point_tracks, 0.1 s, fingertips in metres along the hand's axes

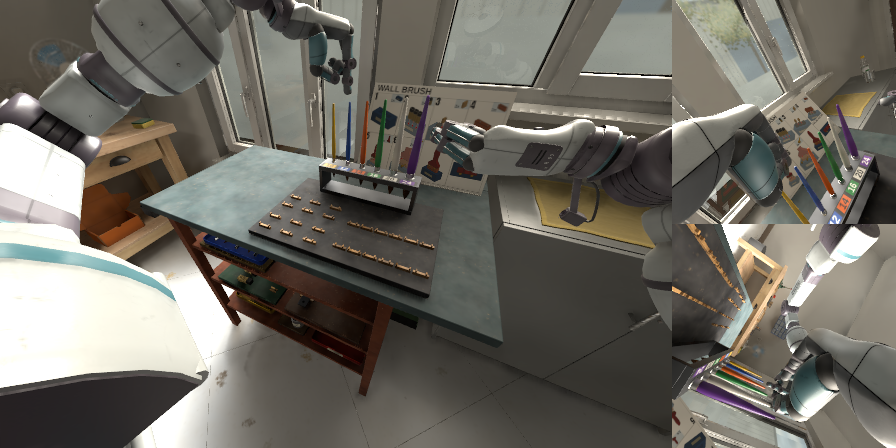R 208 -164 405, -32 -60 73, -95 15 -29, 14, tips 21 34 153, 23 83 155, 9 54 93. L 21 -322 526, 34 66 67, -78 59 -19, 0, tips 30 -54 100, 26 -60 154, 8 -55 93. Camera 387, 0 -77 -64
0: (509.0, 158.0, 0.317)
1: (457.7, 131.9, 0.410)
2: (442.6, 132.5, 0.400)
3 thumb: (0.021, 0.034, 0.153)
4 index: (0.023, 0.083, 0.155)
5 middle: (0.009, 0.054, 0.093)
10: (325.2, 21.3, 0.446)
11: (340.6, 87.9, 0.524)
12: (347.2, 83.9, 0.528)
13 thumb: (0.030, -0.054, 0.100)
14 index: (0.026, -0.060, 0.154)
15 middle: (0.008, -0.055, 0.093)

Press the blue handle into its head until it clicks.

0: (508.5, 158.0, 0.318)
1: (457.4, 132.0, 0.411)
2: (442.2, 132.6, 0.401)
4 index: (0.023, 0.082, 0.155)
5 middle: (0.009, 0.054, 0.092)
10: (328.7, 21.2, 0.443)
11: (343.6, 88.2, 0.521)
12: (350.2, 84.2, 0.525)
13 thumb: (0.031, -0.055, 0.100)
15 middle: (0.008, -0.055, 0.094)
